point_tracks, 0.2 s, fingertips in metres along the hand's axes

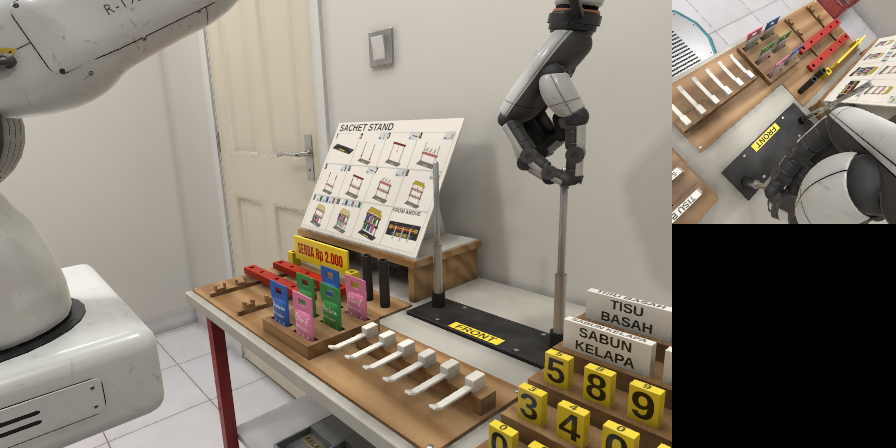R 325 -69 677, 38 92 -8, -64 33 69, 0, tips 22 60 175, 33 70 175, 9 72 175, -14 57 88, -30 57 79. Base. Camera 376, -7 -97 -22
0: (531.7, 96.2, 0.687)
1: (574.1, 170.5, 0.670)
2: (560.1, 176.2, 0.684)
3 thumb: (0.022, 0.060, 0.175)
4 index: (0.033, 0.070, 0.175)
5 middle: (0.009, 0.072, 0.175)
6 ring: (-0.014, 0.057, 0.088)
7 little: (-0.030, 0.057, 0.079)
base: (0.000, 0.000, 0.000)

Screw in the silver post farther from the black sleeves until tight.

0: (534.9, 96.1, 0.698)
1: (570.2, 171.0, 0.670)
2: (558.2, 176.1, 0.688)
3 thumb: (0.025, 0.085, 0.164)
4 index: (0.031, 0.062, 0.172)
5 middle: (0.008, 0.063, 0.170)
6 ring: (-0.014, 0.058, 0.084)
7 little: (-0.029, 0.058, 0.076)
